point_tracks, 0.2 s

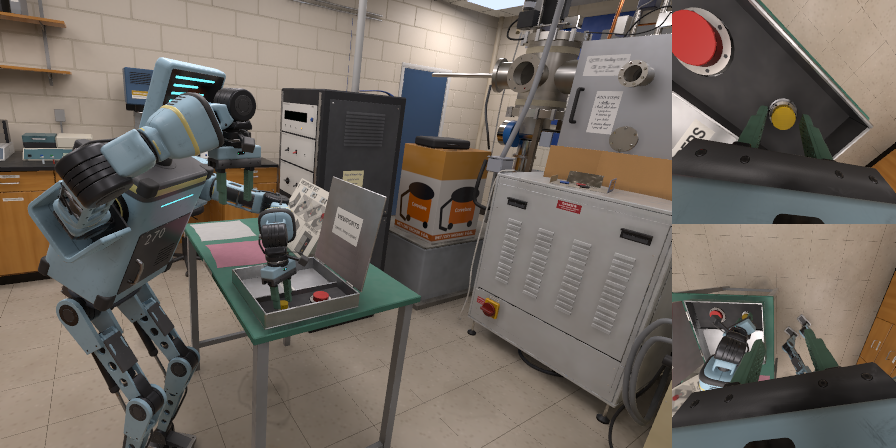R -236 -63 889, -8 95 30, -69 17 -70, 56. L -163 236 1153, 8 97 22, -50 23 -84, 45. Base. Camera 625, 8 -95 -30
0: (234.2, 144.4, 0.852)
1: (248.2, 194.3, 0.915)
2: (219.9, 198.1, 0.862)
10: (277.2, 263.0, 1.127)
11: (275.0, 304.8, 1.126)
12: (288.1, 296.1, 1.181)
base: (0.000, 0.000, 0.000)

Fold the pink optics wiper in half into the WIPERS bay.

0: (230.7, 152.0, 0.883)
1: (243.5, 199.4, 0.949)
2: (217.8, 204.1, 0.891)
10: (276.7, 257.7, 1.124)
11: (274.4, 299.5, 1.123)
12: (287.6, 291.1, 1.178)
